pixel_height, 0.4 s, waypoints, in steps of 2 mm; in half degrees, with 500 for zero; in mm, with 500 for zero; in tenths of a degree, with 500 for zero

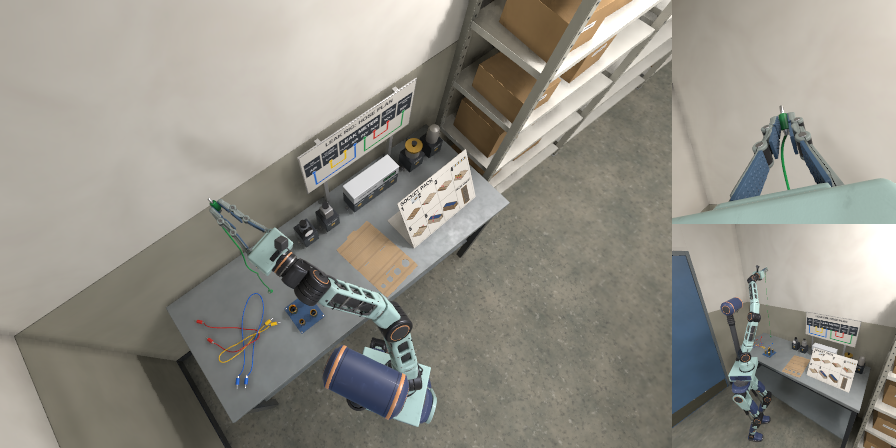R -321 850 390, -76 -26 60, 62 -1 78, 14. Base. Camera 2737, -5 92 38, 100 6 0

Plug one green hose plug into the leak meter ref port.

R221210944500500500486 B593431503
